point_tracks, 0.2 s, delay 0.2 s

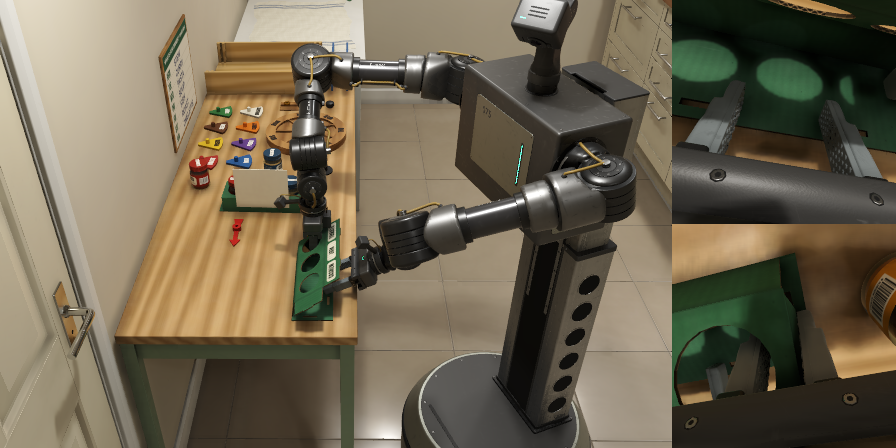R -56 64 1802, 1 81 59, 1 -59 81, 22. L -18 138 1723, -89 36 29, 2 -59 81, 60. Base. Camera 1141, -1 -81 -59
0: (311.9, 209.7, 1.732)
1: (312.9, 252.7, 1.785)
2: (313.5, 242.6, 1.820)
10: (371.5, 262.1, 1.689)
11: (328.2, 268.3, 1.755)
12: (327.2, 289.5, 1.690)
base: (0.000, 0.000, 0.000)

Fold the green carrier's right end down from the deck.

0: (311.4, 210.1, 1.732)
1: (312.5, 252.8, 1.787)
2: (313.1, 243.1, 1.819)
10: (370.6, 264.6, 1.691)
11: (328.2, 271.6, 1.760)
12: (327.1, 292.9, 1.695)
